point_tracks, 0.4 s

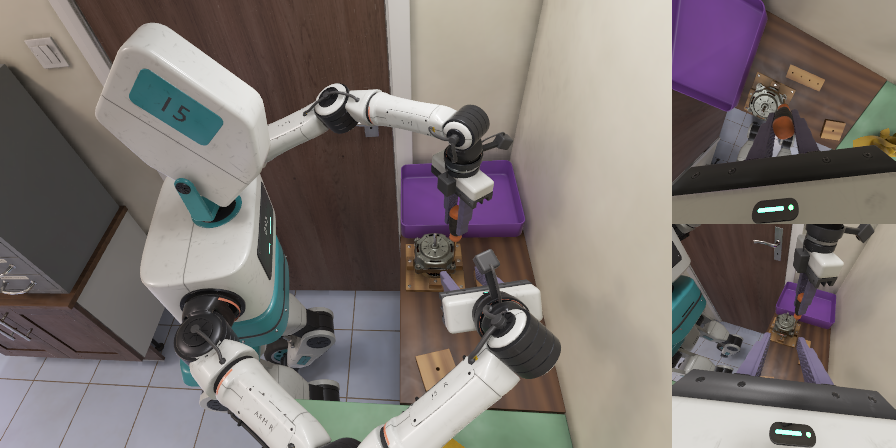R 222 93 737, 3 -17 99, 99 -16 -6, 50. L 264 -1 922, 15 64 75, 46 63 -63, 29. Base. Camera 970, -15 -64 -75
0: (483.4, 299.9, 0.619)
1: (441.8, 279.0, 0.739)
2: (481.6, 273.0, 0.735)
10: (459.2, 183.4, 0.831)
11: (462.6, 229.5, 0.906)
12: (448.1, 215.5, 0.937)
base: (0.000, 0.000, 0.000)

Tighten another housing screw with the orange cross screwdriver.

0: (483.4, 299.9, 0.619)
1: (441.7, 279.0, 0.739)
2: (481.5, 273.0, 0.735)
10: (459.0, 185.0, 0.832)
11: (459.9, 224.2, 0.919)
12: (450.4, 223.2, 0.925)
